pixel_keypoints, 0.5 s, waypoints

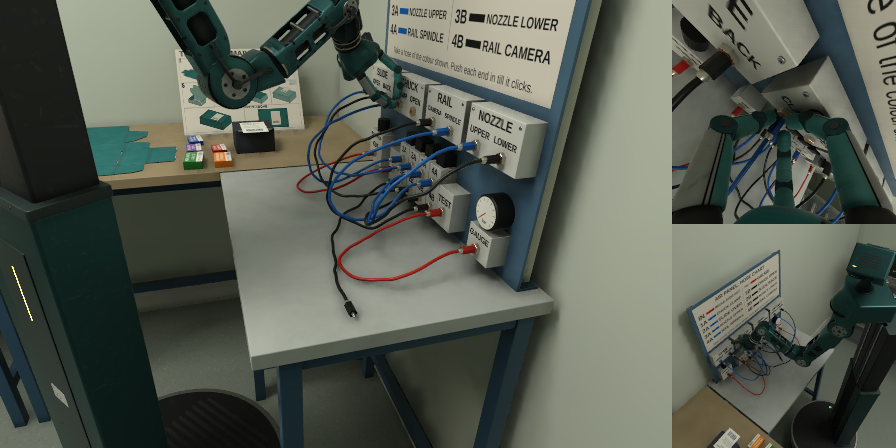R 128 -285 1013, 68 62 39, 45 7 -89, 16, tips 0 -20 152, 9 5 149, -16 9 152. Base. Camera 444, 2 -89 -46

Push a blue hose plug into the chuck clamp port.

R509273504548319509559311495t500498500i516509505m498502500 B500500500
